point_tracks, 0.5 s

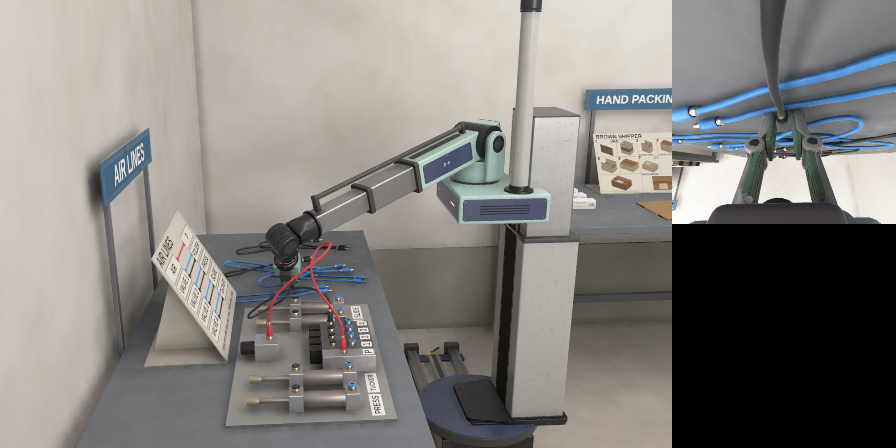R -133 177 2046, 5 59 81, -100 -1 7, 17. Base. Camera 1591, -1 -96 -28
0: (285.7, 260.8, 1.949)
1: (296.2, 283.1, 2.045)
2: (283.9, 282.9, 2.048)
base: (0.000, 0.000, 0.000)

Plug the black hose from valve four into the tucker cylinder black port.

0: (285.7, 251.4, 1.940)
1: (293.8, 274.4, 2.035)
2: (287.1, 274.3, 2.037)
